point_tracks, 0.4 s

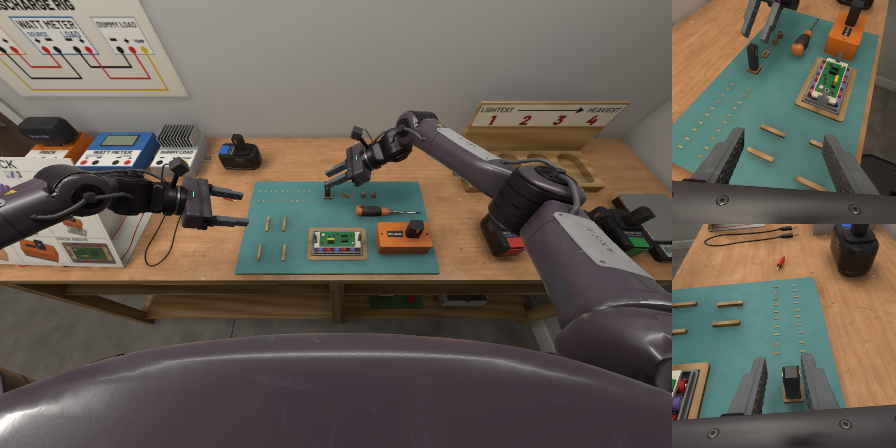R -17 -135 724, -82 31 49, -1 -85 53, 32. L -233 -38 597, 74 9 67, 35 80 -49, 73. Base. Head 0 58. Camera 1529, 0 -53 -85
0: (364.6, 159.7, 0.666)
1: (329.0, 184.1, 0.710)
2: (329.1, 171.0, 0.738)
10: (182.2, 200.0, 0.516)
11: (242.2, 222.8, 0.574)
12: (236.3, 193.5, 0.619)
base: (0.000, 0.000, 0.000)
head: (-0.003, 1.012)

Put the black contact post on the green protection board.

0: (365.0, 160.0, 0.677)
1: (329.7, 183.7, 0.721)
2: (329.9, 170.8, 0.749)
10: (182.3, 200.2, 0.516)
11: (242.4, 223.0, 0.573)
12: (236.5, 193.6, 0.619)
head: (-0.006, 1.011)
